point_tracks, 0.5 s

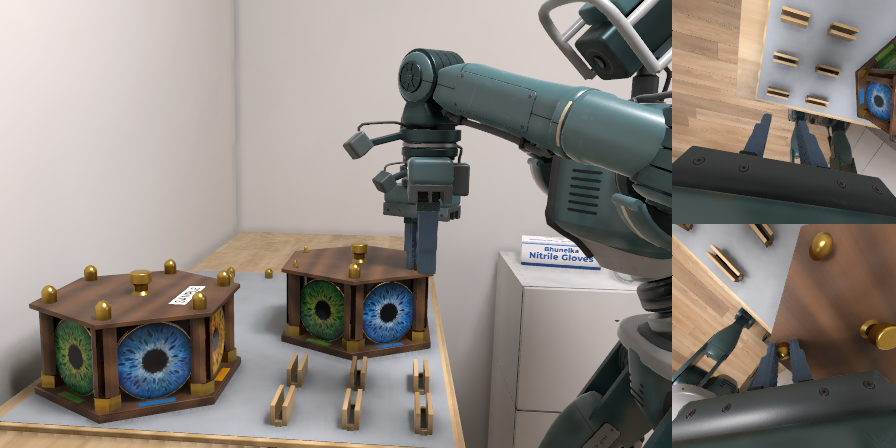R 131 61 1028, -1 99 17, -81 -10 57, 17. L 106 41 771, -1 99 16, 9 -16 98, 36. Base. Camera 373, 1 -99 -17
0: (421.2, 185.4, 1.008)
1: (429.2, 263.3, 1.017)
2: (408.4, 260.1, 1.038)
10: (428.4, 155.7, 0.752)
11: (423.9, 253.3, 0.798)
12: (425.8, 263.4, 0.744)
base: (0.000, 0.000, 0.000)

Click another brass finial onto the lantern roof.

0: (421.2, 182.8, 1.007)
1: (433.7, 261.4, 1.012)
2: (404.4, 256.9, 1.042)
10: (428.5, 155.7, 0.752)
11: (424.0, 253.3, 0.798)
12: (425.9, 263.4, 0.744)
